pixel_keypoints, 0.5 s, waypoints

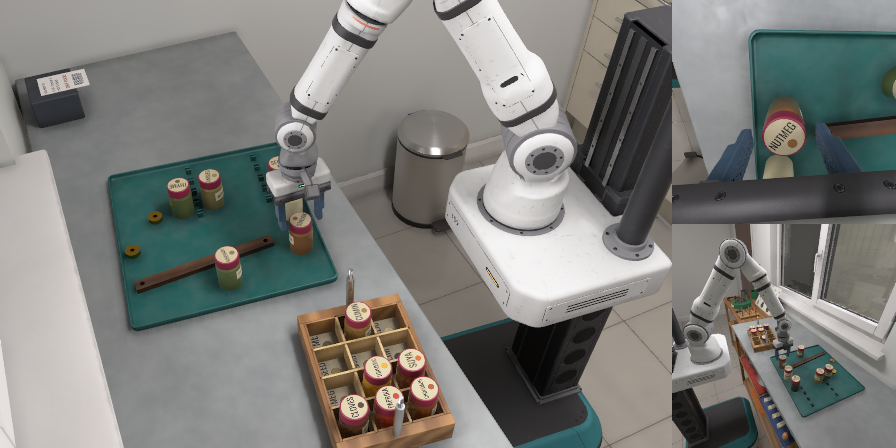R -69 -12 1385, 0 70 72, -91 29 -29, 64. Base. Camera 1071, 0 -70 -71

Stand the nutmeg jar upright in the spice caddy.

R461428507483487507444506507 B500500500
